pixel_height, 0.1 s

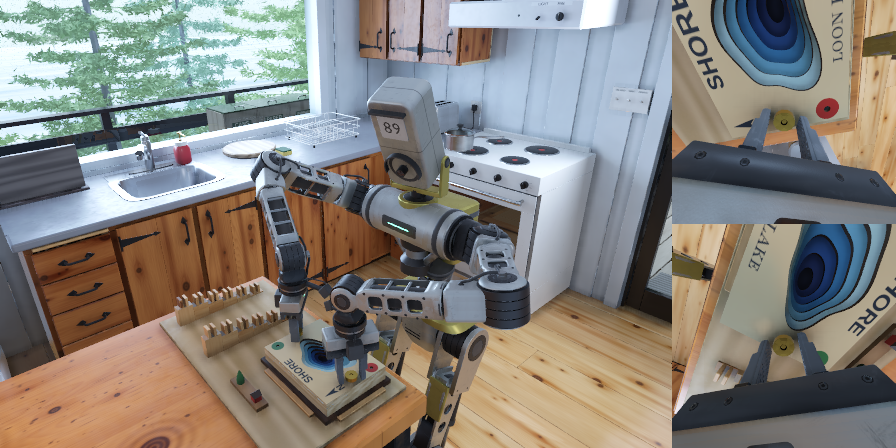R -119 728 955, 0 100 0, -11 0 -99, 38. L 11 727 797, 1 100 0, 97 -1 24, 38. Base. Camera 802, -1 42 91, 100 3 0

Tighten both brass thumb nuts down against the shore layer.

R296330073500445500500 L350374075500446500500 B500500500
